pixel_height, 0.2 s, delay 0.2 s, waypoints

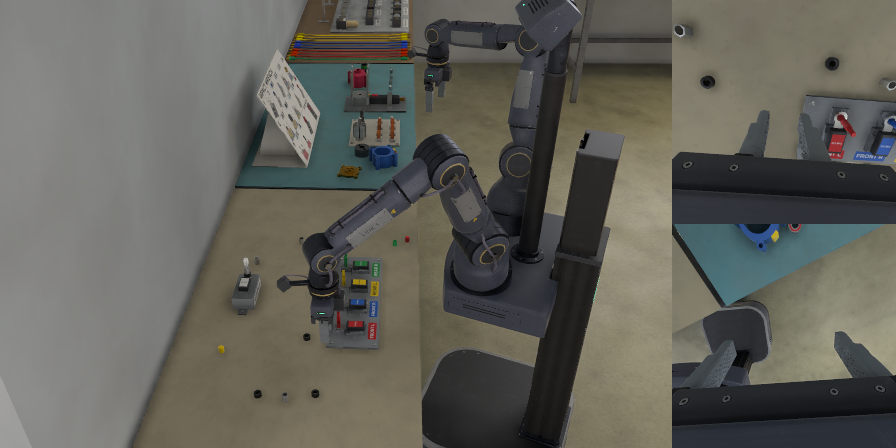R 290 931 2036, 0 100 0, 43 0 90, 110. L -56 1090 1155, 1 100 1, 9 -1 100, 32. Base. Camera 1177, -2 57 82, 100 3 0

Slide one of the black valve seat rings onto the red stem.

R434100246500500500500 L314370059499500501500 B500500500
